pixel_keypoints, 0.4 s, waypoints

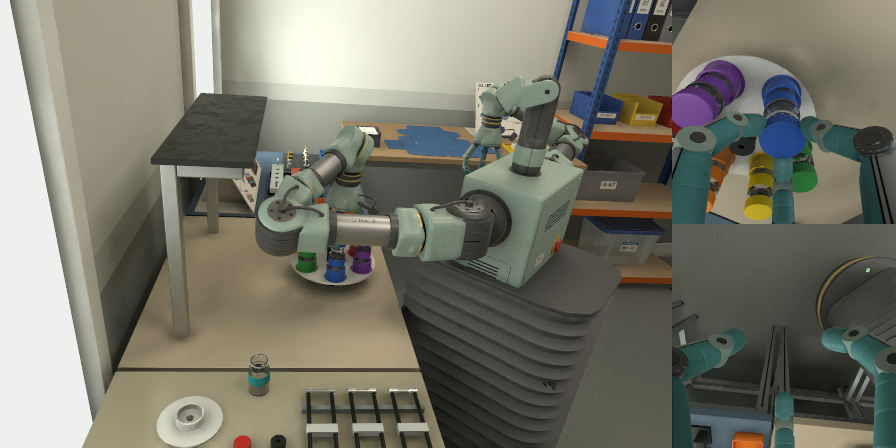R 475 -175 1635, -8 89 44, -29 40 -87, 73, tips 0 -44 146, 39 22 146, -38 22 146. L 6 36 1213, -13 88 45, -21 42 -88, 32, tips 0 23 146, 22 -12 146, -20 -13 146. Base. Camera 1539, 7 -89 -44

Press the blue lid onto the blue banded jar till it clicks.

R650366500643412502642427497t500499500i501501500m500500500 L507463505499534511503524500t500480490i474515485m524515486 B500500500
